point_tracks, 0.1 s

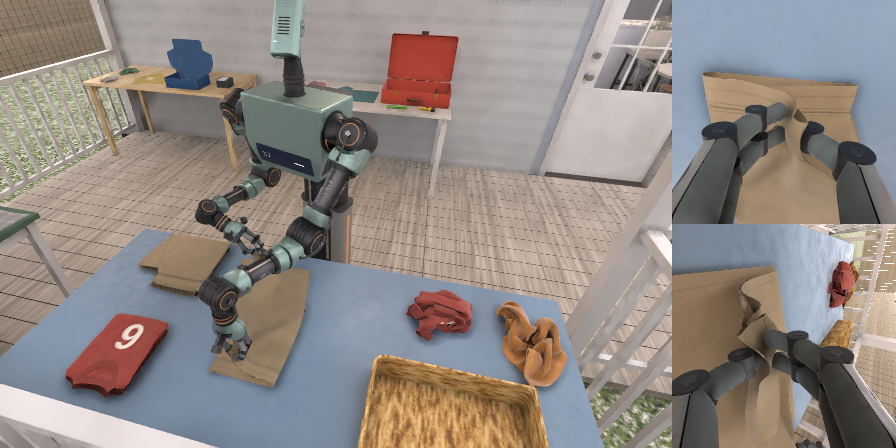R -274 94 1312, 80 59 11, 52 -61 -60, 0, tips 0 -21 143, 12 -8 143, -12 -5 144. L -275 358 1000, 3 81 59, -97 -11 20, 0, tips 0 10 146, 12 -5 148, -12 -4 147. Base. Camera 1761, 1 -81 -59
0: (232.2, 229.7, 1.299)
1: (258.6, 250.5, 1.318)
2: (260.7, 247.3, 1.306)
3: (0.000, -0.021, 0.143)
4: (0.012, -0.008, 0.143)
5: (-0.012, -0.005, 0.144)
10: (227.3, 323.9, 0.930)
11: (232.8, 351.1, 1.002)
12: (239.5, 352.4, 0.998)
13: (0.000, 0.010, 0.146)
14: (0.012, -0.005, 0.148)
15: (-0.012, -0.004, 0.147)
base: (0.000, 0.000, 0.000)

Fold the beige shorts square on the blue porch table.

0: (232.7, 229.5, 1.299)
1: (259.0, 250.4, 1.318)
2: (261.2, 247.3, 1.306)
3: (0.000, 0.006, 0.130)
4: (0.012, -0.024, 0.132)
5: (-0.012, -0.024, 0.131)
10: (228.1, 323.7, 0.929)
11: (233.5, 350.9, 1.002)
12: (240.1, 352.2, 0.998)
13: (0.000, -0.025, 0.123)
14: (0.012, 0.024, 0.130)
15: (-0.012, 0.024, 0.130)
base: (0.009, -0.023, 0.001)
